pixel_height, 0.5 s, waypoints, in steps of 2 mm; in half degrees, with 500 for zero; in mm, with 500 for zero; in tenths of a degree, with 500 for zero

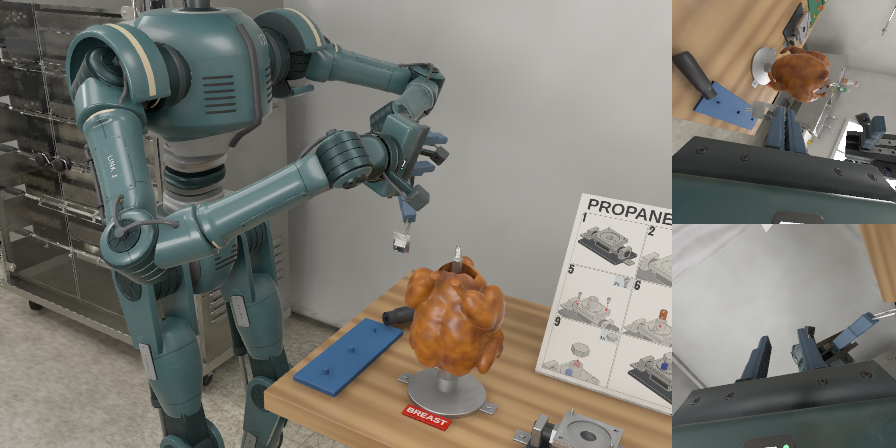R 150 283 983, 66 16 73, -32 94 8, 38. L 127 406 1042, 11 56 -82, -2 -83 -56, 3. Base. Camera 1468, 0 38 93, 100 -1 0

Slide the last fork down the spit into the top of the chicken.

R432151593500500500500 L430158573467488521497 B500500500
